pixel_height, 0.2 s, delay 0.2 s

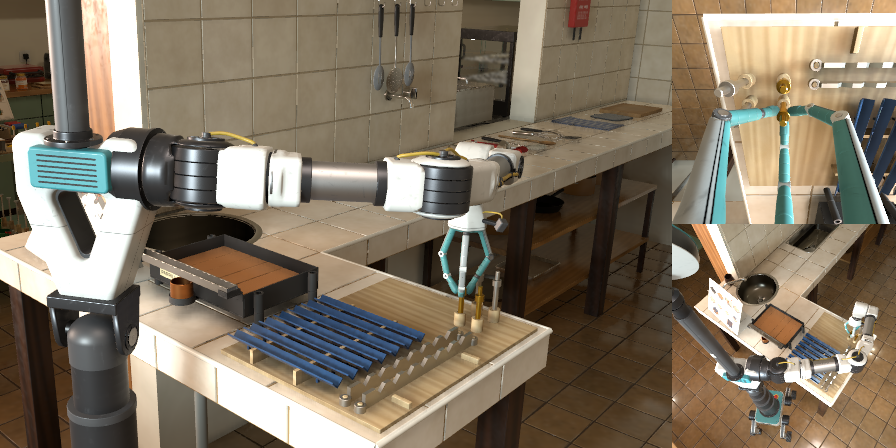R 292 652 1559, 0 100 0, -95 0 -31, 14, tips 0 -14 198, 10 7 198, -12 7 198. Base. Camera 743, 1 31 95, 100 -2 0

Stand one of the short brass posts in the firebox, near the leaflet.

R461264150500500500487t500517494i479487490m522485490 B500500500
